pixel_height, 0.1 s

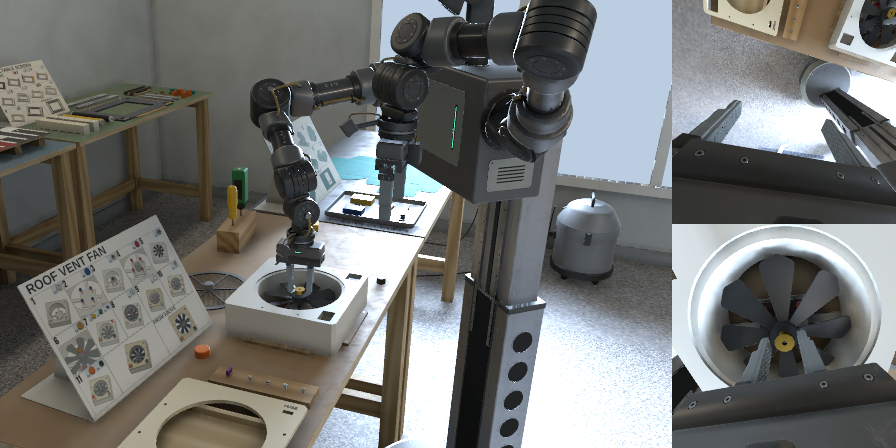R -64 791 1525, 0 100 0, -97 0 22, 36. L 114 422 1154, 0 100 0, 28 0 96, 110. Base. Camera 878, 1 38 93, 100 -3 0

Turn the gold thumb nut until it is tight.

R299287087500443500500 L391201456 B500500500
